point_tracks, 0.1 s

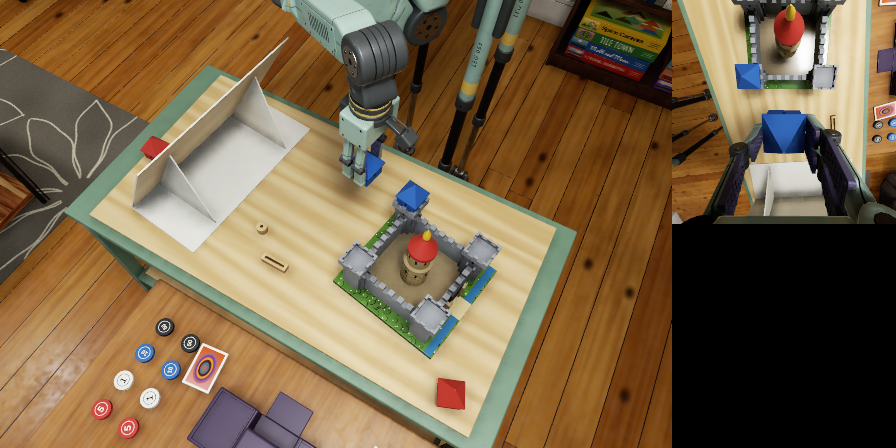R 51 -108 862, 1 47 88, -65 67 -35, 48. Base. Camera 985, 0 -48 -88
0: (368.1, 115.6, 0.756)
1: (376.6, 148.9, 0.874)
2: (351.8, 173.5, 0.850)
base: (0.000, 0.000, 0.000)

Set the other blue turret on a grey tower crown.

0: (368.1, 146.3, 0.751)
1: (374.5, 178.4, 0.866)
2: (353.5, 199.8, 0.846)
